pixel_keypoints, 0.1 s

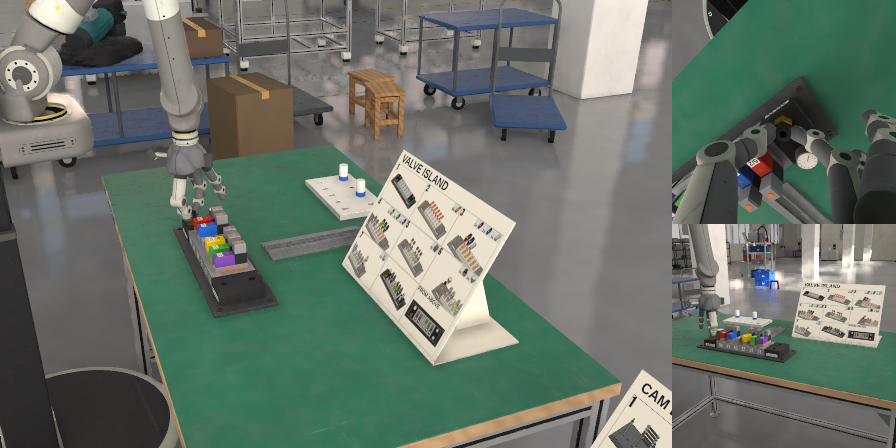R -355 -35 1796, -1 91 43, 31 -40 86, 16, tips 0 -22 175, 30 107 170, 0 17 177, -30 108 170. Base. Camera 809, 0 -91 -42

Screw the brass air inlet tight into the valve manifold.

R352409500352478505359475495t500512496i500494504m500483493r500494503 B500500500
